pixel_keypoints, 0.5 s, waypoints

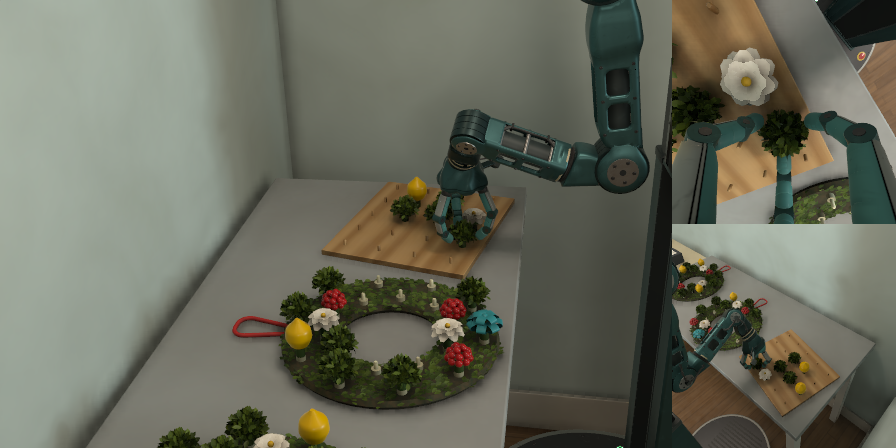R 248 11 1700, 7 89 45, 10 45 -89, 53, tips 0 -34 152, 30 18 153, -30 17 153. Base. Camera 1695, -7 -89 -45

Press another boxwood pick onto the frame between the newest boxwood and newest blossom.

R624414496621488492627507500t500526488i468481482m533481482 B500500500
